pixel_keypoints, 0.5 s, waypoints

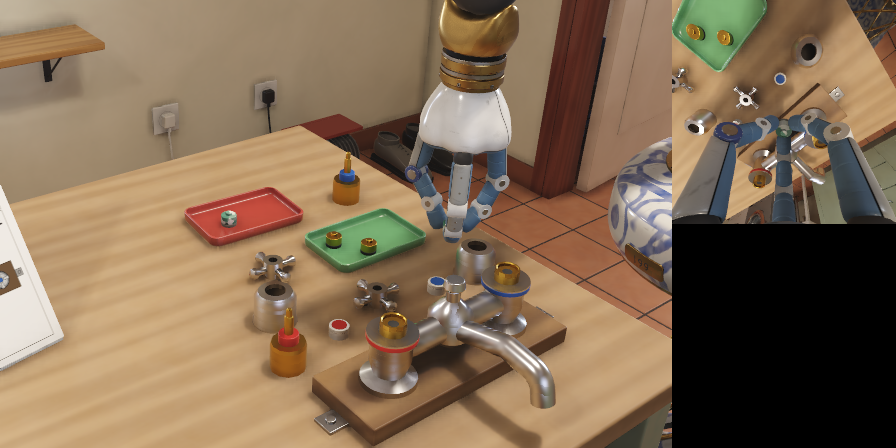R 118 -3 907, -5 87 49, 80 33 -51, 14, tips 0 -15 146, 13 7 146, -13 8 146. Camera 556, 4 -87 -50

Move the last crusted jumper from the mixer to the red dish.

R533311588518459578533468587t500506497i492497496m509495495
